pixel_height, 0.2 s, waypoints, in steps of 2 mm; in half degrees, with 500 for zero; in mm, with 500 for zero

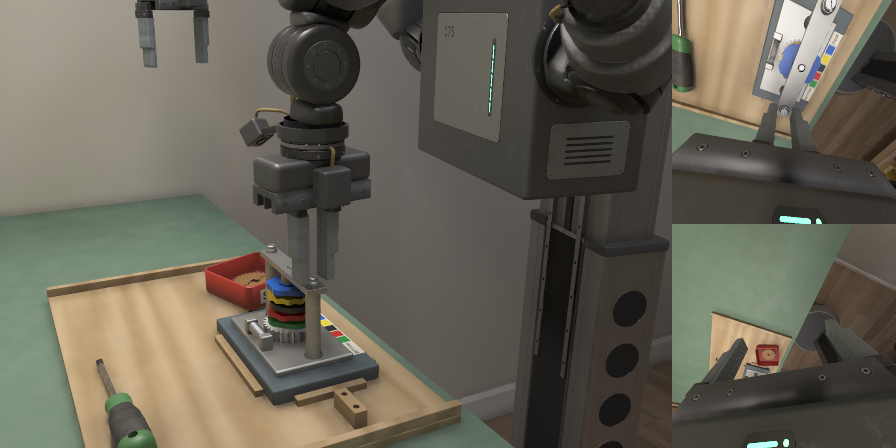R -257 70 1119, 0 100 0, 49 0 87, 110. L -23 254 651, 0 100 0, 82 0 57, 20. Camera 1239, 0 30 95, 100 0 0

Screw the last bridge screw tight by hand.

R176057584 L312268493500437500500
